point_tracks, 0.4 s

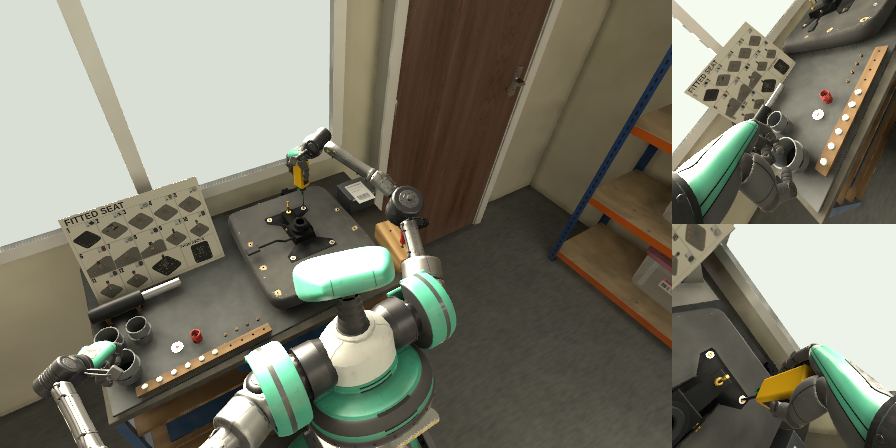R -128 -174 1453, 5 64 77, -74 -49 46, 36, tips 14 20 124, 21 70 125, 4 71 125, -12 72 121, -28 86 110. L -554 370 1041, -3 71 71, 3 71 -71, 10, tips 17 -29 106, 18 -65 107, 6 -43 74, -10 -40 66, -21 -39 59. Base. Camera 1914, 2 -71 -71
0: (294.2, 146.8, 1.361)
1: (304.2, 176.9, 1.440)
2: (293.1, 170.0, 1.466)
3: (0.014, 0.020, 0.124)
4: (0.021, 0.070, 0.125)
5: (0.004, 0.071, 0.125)
6: (-0.012, 0.072, 0.121)
7: (-0.028, 0.086, 0.110)
10: (96.9, 346.4, 0.957)
11: (113.0, 375.8, 1.031)
12: (117.1, 364.6, 1.052)
13: (0.017, -0.029, 0.106)
14: (0.018, -0.065, 0.107)
15: (0.006, -0.043, 0.074)
16: (-0.010, -0.040, 0.066)
17: (-0.021, -0.039, 0.059)
base: (0.000, 0.000, 0.000)

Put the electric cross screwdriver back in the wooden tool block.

0: (314.9, 146.1, 1.334)
1: (322.3, 176.2, 1.416)
2: (314.5, 170.6, 1.436)
3: (0.014, 0.061, 0.108)
4: (0.020, 0.048, 0.118)
5: (0.004, 0.059, 0.121)
6: (-0.012, 0.064, 0.120)
10: (97.0, 346.4, 0.956)
11: (113.0, 375.9, 1.030)
12: (117.2, 364.4, 1.052)
14: (0.017, -0.065, 0.107)
15: (0.006, -0.043, 0.073)
16: (-0.010, -0.040, 0.065)
17: (-0.022, -0.039, 0.060)
